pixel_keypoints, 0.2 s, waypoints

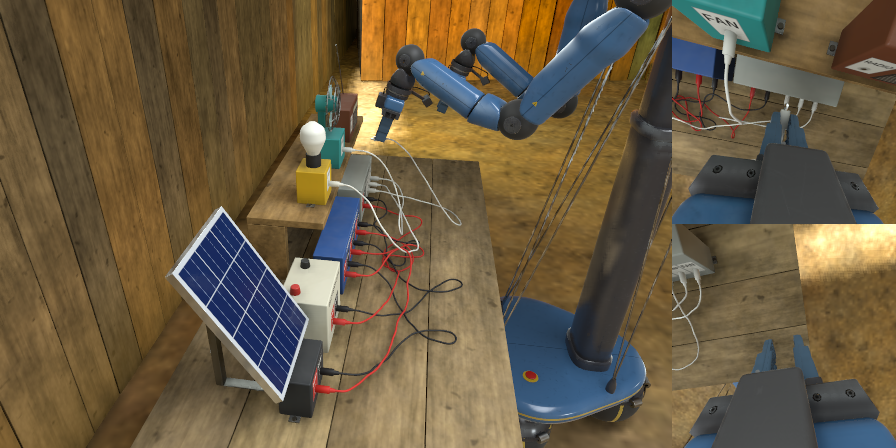R 350 -385 1722, -32 78 53, 16 -51 84, 28. L 128 -250 1480, -30 80 51, 12 -50 86, 12. Base. Camera 769, -1 -86 -51

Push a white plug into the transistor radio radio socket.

R620274500 L551297519537353516536357523 B500500500
